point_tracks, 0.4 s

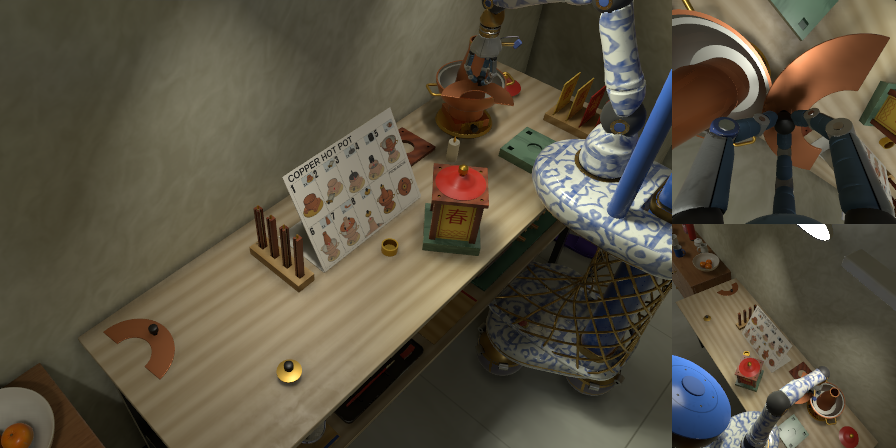R 441 -446 1872, 0 70 72, -50 62 -60, 16, tips 0 -17 145, 15 9 146, -12 7 146. Base. Camera 1339, 0 -68 -73
0: (486.1, 41.5, 1.786)
1: (481.4, 74.3, 1.883)
2: (477.1, 80.0, 1.861)
3: (0.000, -0.017, 0.145)
4: (0.015, 0.009, 0.146)
5: (-0.012, 0.007, 0.146)
base: (0.000, 0.000, 0.000)

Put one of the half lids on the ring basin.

0: (485.9, 3.2, 1.772)
1: (480.5, 38.4, 1.869)
2: (478.0, 44.0, 1.844)
3: (0.000, 0.007, 0.132)
4: (-0.018, -0.009, 0.121)
5: (0.021, -0.009, 0.120)
